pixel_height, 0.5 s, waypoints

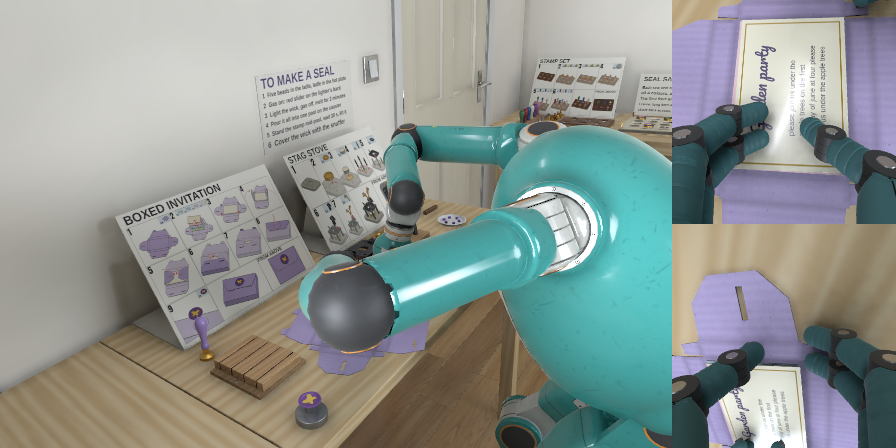R 67 579 1007, -22 97 6, 93 22 -30, 30, tips 0 -24 145, 12 23 146, -12 23 147. L -9 581 887, 6 82 56, 96 10 -25, 23, tips 0 21 146, 12 -20 147, -12 -19 146. Base. Camera 607, -3 37 93, 100 7 0

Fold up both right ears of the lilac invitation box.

R375294023500500500501t500500500i500500500m500501500 L352333012498500496506t500501500i500500500m500489505 B500500500
